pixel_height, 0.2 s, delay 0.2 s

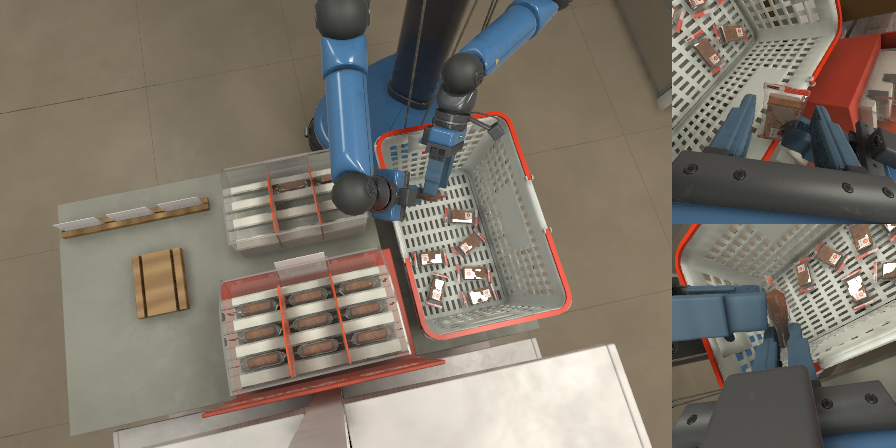R 162 920 315, 59 77 25, -10 38 -92, 13. L 206 906 334, -14 63 -76, -49 -71 -50, 56. Base. Camera 1210, 0 96 27, 100 0 0

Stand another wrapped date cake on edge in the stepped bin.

R395193329483497509499 L442173311513492504500 B500500500
